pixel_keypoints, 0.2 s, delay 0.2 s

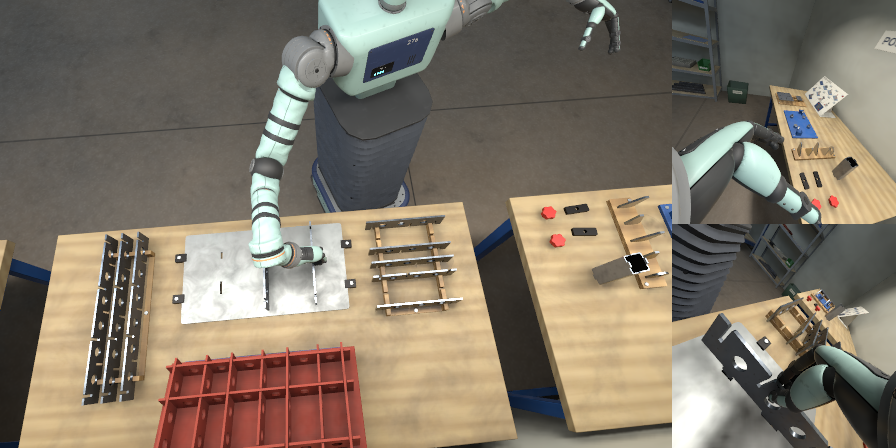R -64 100 1033, 0 36 93, 99 -13 5, 0, tips 13 33 105, 17 46 105, 3 45 105. L 603 -405 855, 3 98 21, -95 9 -29, 81, tips 13 10 103, 18 -89 104, 3 -89 105. Base. Camera 1069, 0 -36 -93

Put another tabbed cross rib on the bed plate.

R474533503475553503479553502t501513495i500491497m500496498 L767151500 B500500500
